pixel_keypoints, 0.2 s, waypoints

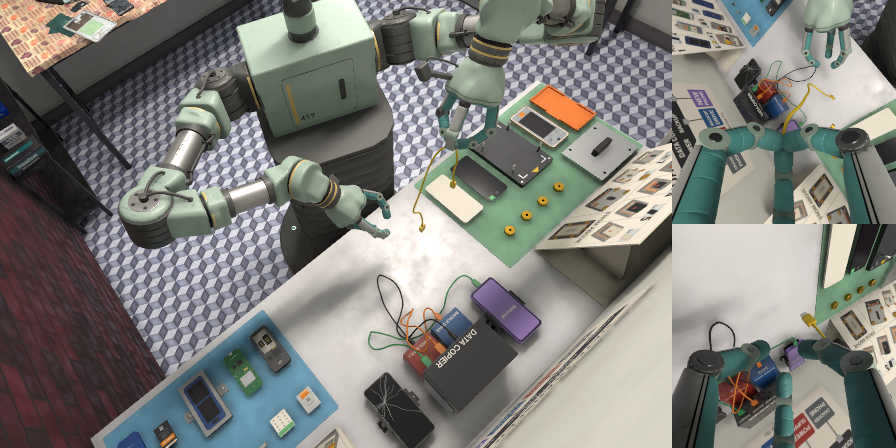R 100 1 1029, 73 38 57, 68 -29 -67, 33, tips 0 -24 147, 21 12 147, -21 12 147. L 202 -133 789, -18 79 59, -49 -59 64, 0, tips 0 6 133, 7 -5 133, -7 -4 133. Base. Camera 1873, -12 -47 -87

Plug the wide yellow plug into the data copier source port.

R508463507535502507556493501t500500500i500500500m499501500 L641283500611378502620389498t500489492i486509488m514508488 B500500500
